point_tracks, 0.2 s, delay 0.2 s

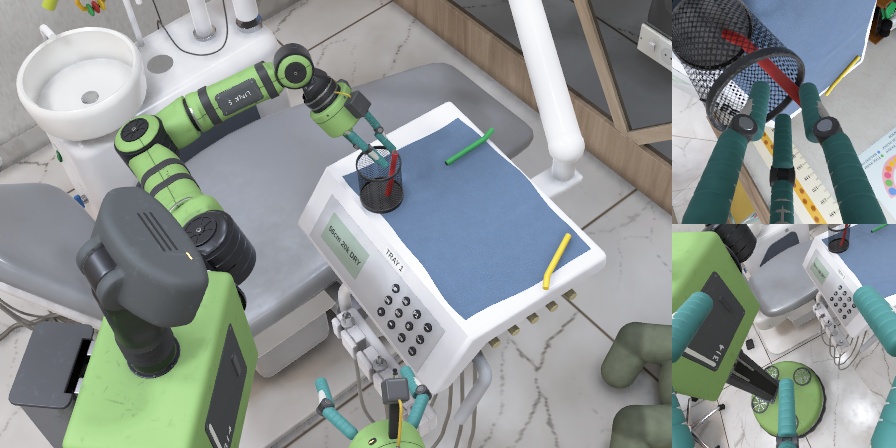R 31 199 1135, -23 -47 85, 85 -52 -6, 102. L 81 -122 1728, 66 62 42, 68 -74 1, 26. Camera 2446, -10 -60 -80
0: (390.0, 464.8, 1.033)
1: (317.0, 421.1, 1.139)
2: (406.3, 367.2, 1.131)
10: (335.8, 108.5, 1.677)
11: (389.6, 144.1, 1.729)
12: (372.0, 163.4, 1.728)

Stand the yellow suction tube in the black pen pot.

0: (389.9, 464.7, 1.033)
1: (317.0, 421.1, 1.139)
2: (406.3, 367.1, 1.131)
10: (333.3, 101.9, 1.667)
11: (387.5, 137.9, 1.718)
12: (369.6, 157.3, 1.718)
